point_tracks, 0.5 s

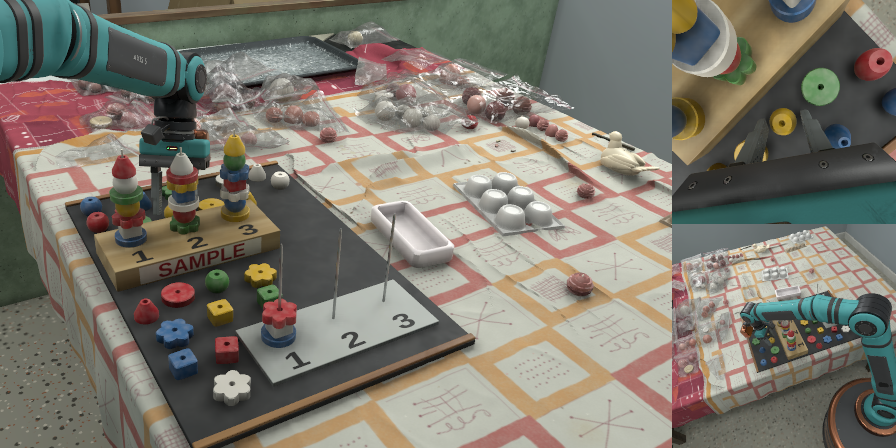R -281 -27 1179, -6 98 20, -100 -6 -2, 46. Camera 636, 7 -85 -52
0: (174.4, 138.2, 1.156)
1: (192.3, 208.7, 1.180)
2: (154.1, 206.4, 1.179)

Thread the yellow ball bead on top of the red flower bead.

0: (174.2, 140.1, 1.158)
1: (185.7, 210.0, 1.182)
2: (160.6, 208.5, 1.181)
